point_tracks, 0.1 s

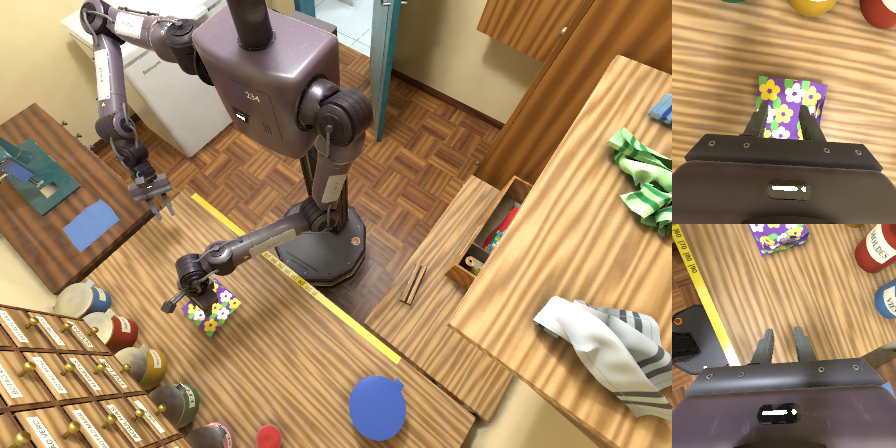R -558 -33 1025, 18 83 53, -84 41 -35, 29. L -403 251 944, -19 65 73, -80 -54 27, 44. Base. Camera 1879, -4 -41 -91
0: (145.9, 179.8, 0.961)
1: (171.9, 209.9, 1.034)
2: (156.5, 215.8, 1.017)
10: (195.5, 286.6, 0.856)
11: (193.6, 300.2, 0.953)
12: (208.2, 313.1, 0.936)
base: (0.000, 0.000, 0.000)

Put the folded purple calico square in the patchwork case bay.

10: (200.6, 293.2, 0.861)
11: (198.6, 304.7, 0.960)
12: (213.0, 318.0, 0.943)
